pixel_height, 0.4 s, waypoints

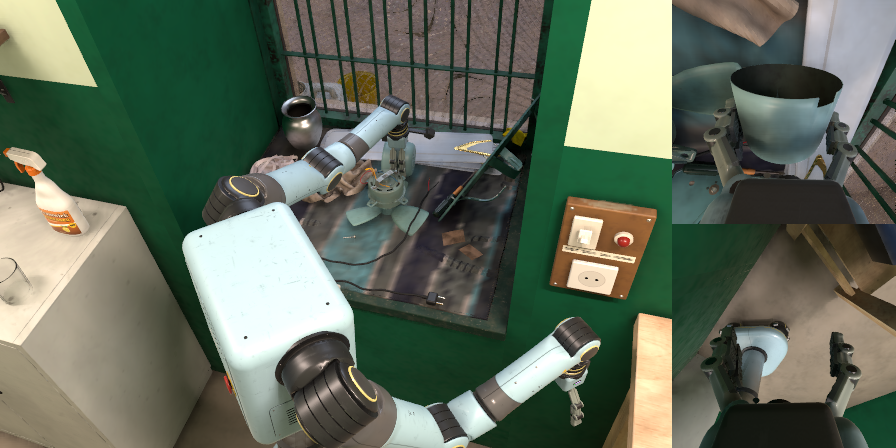R 317 1301 633, -4 100 -2, 43 0 -90, 104. L 44 1286 1429, 6 98 21, 25 -22 94, 98. Camera 1342, -9 73 67, 99 12 0

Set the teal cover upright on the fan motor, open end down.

R554397041 L400148097510520509487
